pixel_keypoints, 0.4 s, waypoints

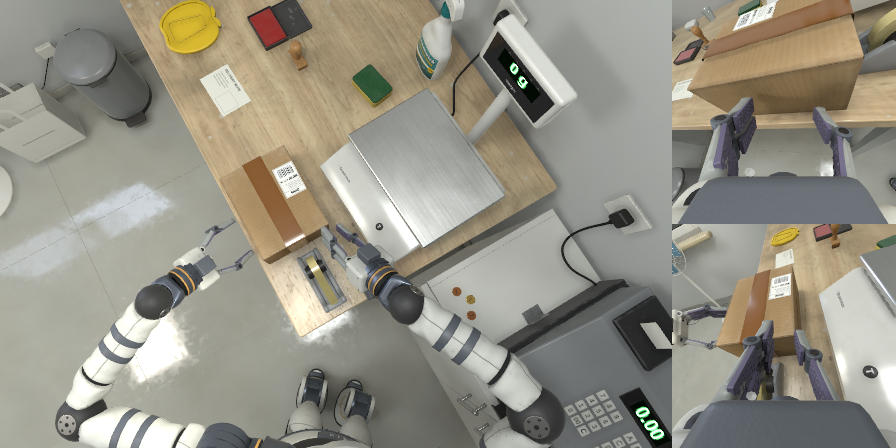R -1 23 914, -56 -53 64, 82 -42 38, 26. L -233 39 999, 56 -50 66, 55 82 17, 75. Camera 1049, 0 -19 -98

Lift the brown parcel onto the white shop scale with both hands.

R538503568498469563504464554 L361567501412548501389499501
